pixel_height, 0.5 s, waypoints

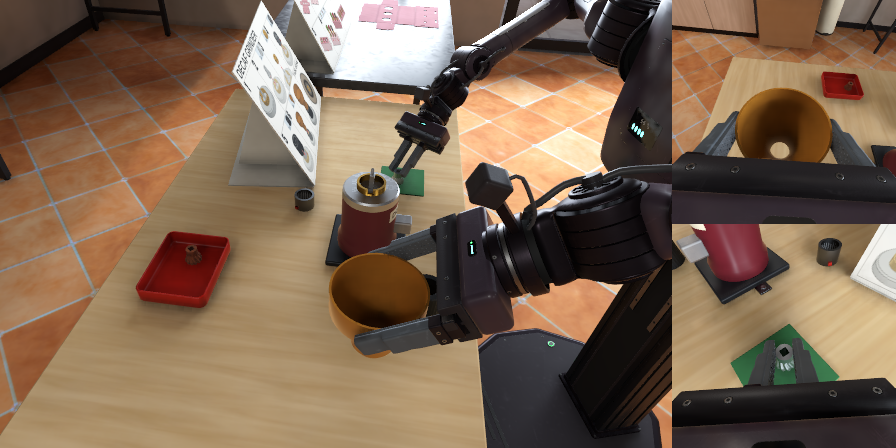R 153 604 866, -53 61 -59, -74 0 67, 19. L 46 358 295, -82 56 12, 15 0 99, 94. Base. Camera 641, 1 67 75, 100 -2 0

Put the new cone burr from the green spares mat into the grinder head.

R399160059499499500481 L375296284500500500494 B500500500
